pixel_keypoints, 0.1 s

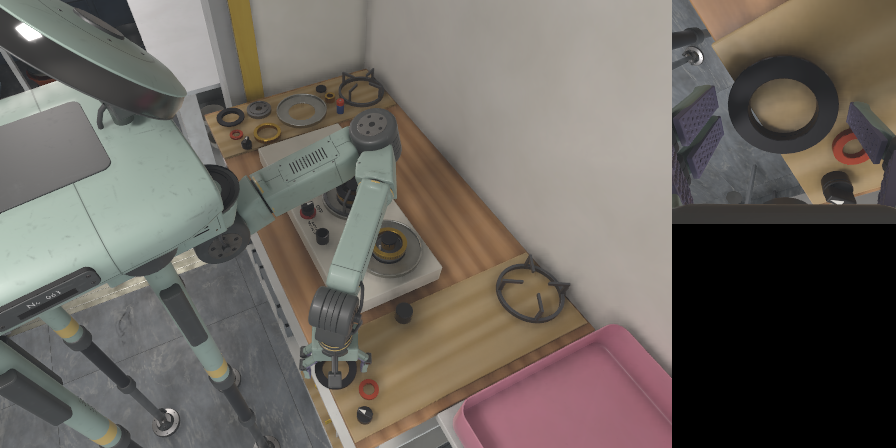R 0 293 959, 1 61 79, 100 0 -1, 101. Base. Camera 1763, -1 -61 -79

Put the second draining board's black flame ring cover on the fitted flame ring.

R498675500480711499518711500 B500500500
